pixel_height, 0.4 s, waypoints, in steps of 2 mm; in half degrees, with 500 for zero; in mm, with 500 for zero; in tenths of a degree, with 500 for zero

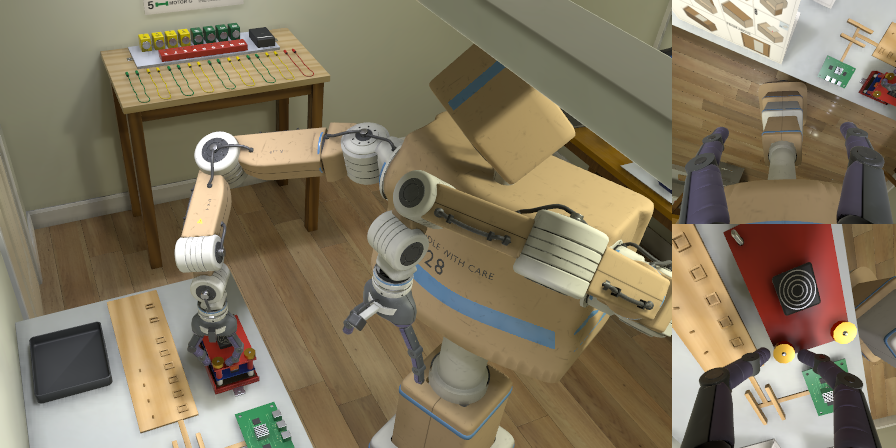R -196 1179 986, 1 100 0, 100 -1 2, 31, tips 0 -24 146, 0 24 146. L 120 862 752, 0 100 0, -75 0 67, 126, tips 0 75 146, 0 -74 147. Base. Camera 2095, 3 62 78, 100 -5 0

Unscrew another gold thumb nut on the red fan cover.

R217359458501602500500t500500500i500500500 L382349617500500500500 B500500500
